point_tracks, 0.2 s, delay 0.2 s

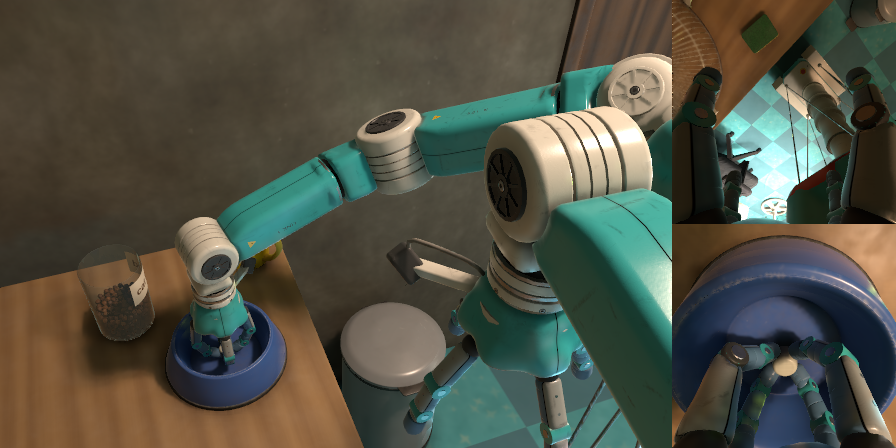R -170 192 1008, 0 73 68, 33 64 -69, 16, tips 0 -14 123, 15 0 122, 0 16 123, -15 0 123. L 128 131 506, 1 75 67, -33 -63 71, 126, tips 0 73 123, 73 0 123, 0 -73 123, -73 0 123. Camera 839, -1 -75 -67
0: (214.6, 296.1, 0.926)
1: (222.1, 338.3, 1.020)
2: (227.2, 356.3, 0.995)
3: (0.000, -0.014, 0.123)
4: (0.015, 0.000, 0.122)
5: (0.000, 0.016, 0.123)
6: (-0.015, 0.000, 0.123)
10: (529.9, 287.0, 0.426)
11: (457.2, 322.9, 0.558)
12: (553.2, 477.3, 0.455)
13: (0.000, 0.073, 0.123)
14: (0.073, 0.000, 0.123)
15: (0.000, -0.073, 0.123)
16: (-0.073, 0.000, 0.123)

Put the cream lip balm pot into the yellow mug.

0: (211.7, 281.6, 0.907)
1: (220.6, 329.5, 0.996)
2: (223.6, 340.3, 0.981)
3: (0.000, 0.001, 0.115)
4: (-0.003, 0.000, 0.112)
5: (0.000, -0.005, 0.111)
6: (0.006, 0.000, 0.111)
10: (530.2, 286.9, 0.426)
11: (457.3, 322.9, 0.558)
12: (553.4, 477.3, 0.455)
